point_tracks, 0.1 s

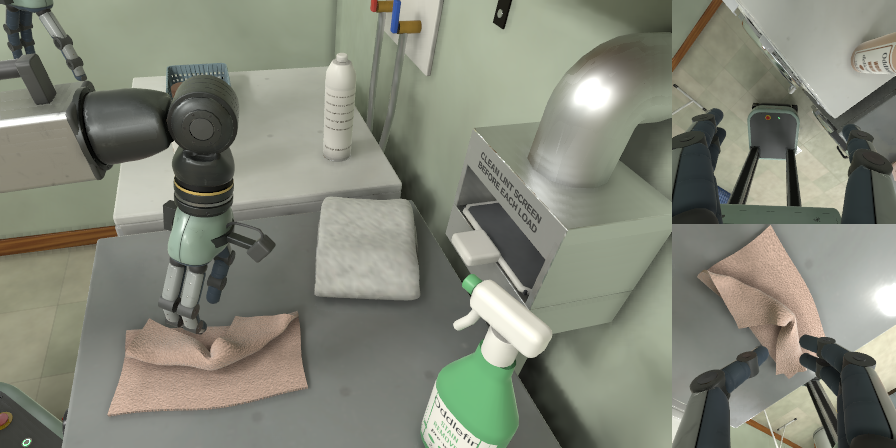R -162 99 584, -16 83 54, -30 48 -82, 34, tips 0 -26 146, 12 25 147, -12 25 147. L -491 -279 822, -4 76 65, 86 36 -36, 126, tips 0 75 145, 12 -74 147, -12 -74 147. Camera 563, 5 -76 -65
0: (202.7, 223.0, 0.519)
1: (212.9, 291.4, 0.606)
2: (189.5, 318.7, 0.561)
3: (0.000, -0.026, 0.146)
4: (0.012, 0.025, 0.147)
5: (-0.012, 0.025, 0.147)
10: (22.5, -15.6, 0.744)
11: (77.2, 70.6, 0.796)
12: (22.4, 50.4, 0.849)
13: (0.000, 0.075, 0.145)
14: (0.012, -0.074, 0.147)
15: (-0.012, -0.074, 0.147)

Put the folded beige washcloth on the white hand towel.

0: (208.8, 214.5, 0.525)
1: (215.5, 288.7, 0.606)
2: (185.0, 309.9, 0.562)
4: (0.012, 0.024, 0.147)
5: (-0.012, 0.024, 0.147)
10: (22.5, -15.6, 0.744)
11: (77.3, 70.6, 0.796)
12: (22.4, 50.4, 0.849)
